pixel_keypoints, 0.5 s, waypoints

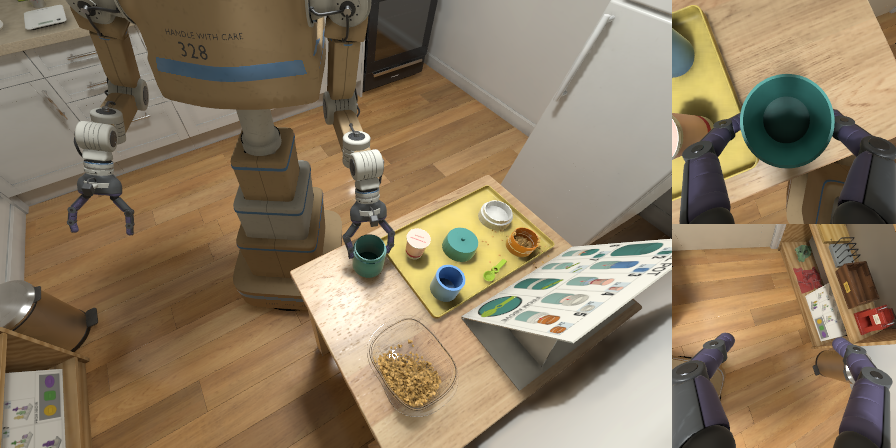R -610 13 825, -16 94 29, -95 -7 -30, 106, tips 0 -62 146, 0 61 147. L 92 72 845, 9 90 43, -99 14 -8, 81, tips 0 52 146, 0 -45 146. Base. Camera 805, -2 -58 -82

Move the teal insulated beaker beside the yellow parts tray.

R265439500293508498241503501t500500499i500500501 L531479504513544503552536504t500505500i500495500 B500500500
